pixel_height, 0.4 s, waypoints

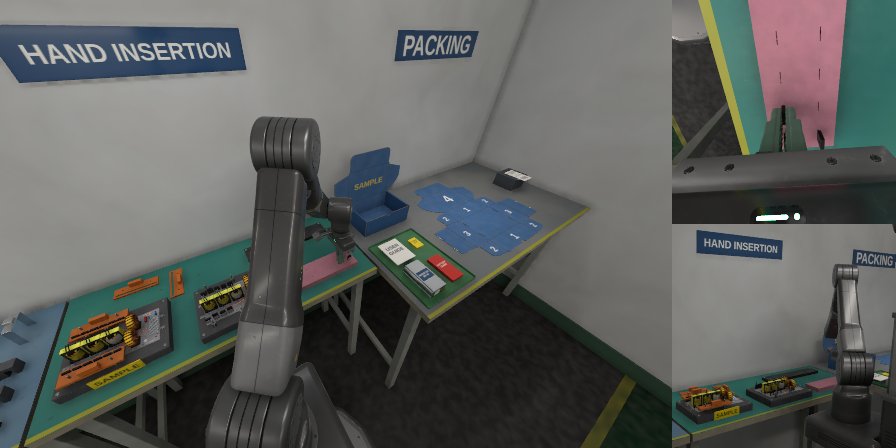R 16 652 615, 0 100 0, -52 0 86, 4. Base. Camera 701, 0 62 78, 100 0 0

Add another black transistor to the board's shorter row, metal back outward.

R337253079500500500497 B500500500
